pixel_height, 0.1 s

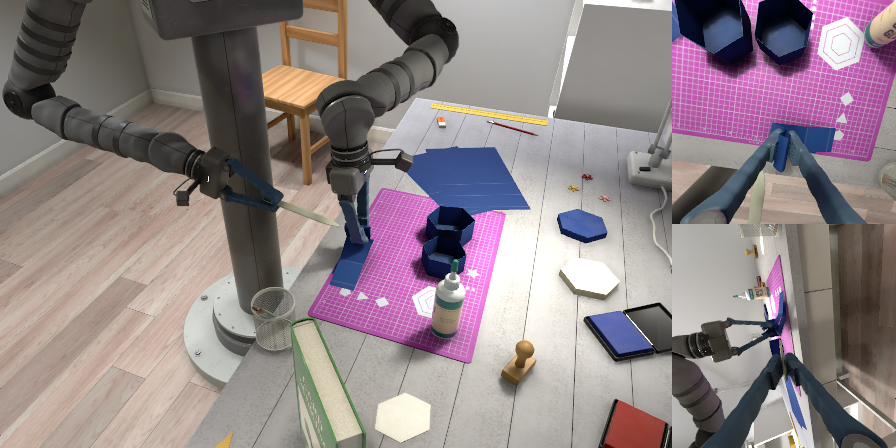R -131 599 854, 90 26 -36, -25 96 9, 4. L 40 612 760, 12 99 -5, -37 0 -93, 3. Camera 667, -1 61 79, 100 1 0

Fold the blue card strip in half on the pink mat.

R274200068500500500496 L361213102500500500503
